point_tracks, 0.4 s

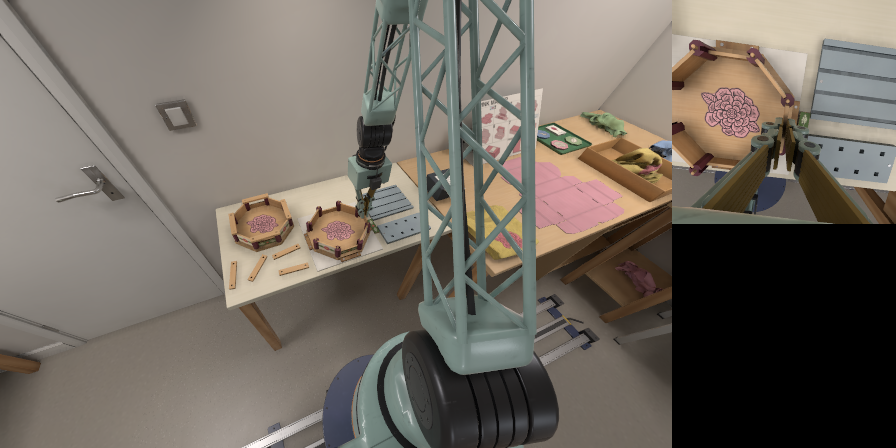R 107 -48 958, 0 63 78, 93 -28 22, 5. Camera 807, 0 -63 -78
0: (365.6, 187.6, 0.865)
1: (359.7, 211.4, 0.956)
2: (365.5, 209.7, 0.961)

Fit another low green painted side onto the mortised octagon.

0: (364.9, 192.7, 0.884)
1: (359.8, 215.4, 0.975)
2: (364.4, 214.0, 0.980)
